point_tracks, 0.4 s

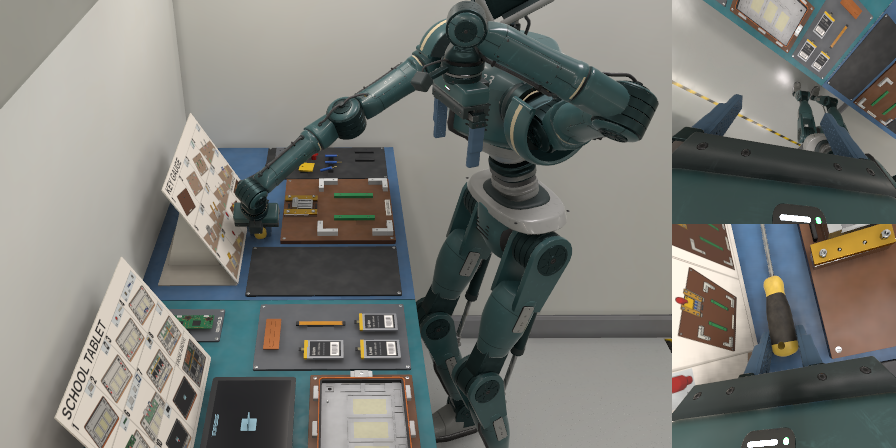R -198 19 2037, 2 44 90, 100 1 -3, 33. L 204 -135 1322, 0 85 53, -34 -50 80, 110. Base. Camera 1109, 0 -85 -53
0: (254.6, 209.4, 1.930)
1: (249.7, 230.2, 2.038)
2: (269.9, 230.4, 2.037)
10: (460.5, 77.0, 1.258)
11: (437.6, 128.4, 1.374)
12: (473.3, 160.1, 1.270)
base: (0.000, 0.000, 0.000)

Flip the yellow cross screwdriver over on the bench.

0: (254.5, 207.3, 1.927)
1: (255.8, 228.4, 2.035)
2: (263.6, 228.4, 2.034)
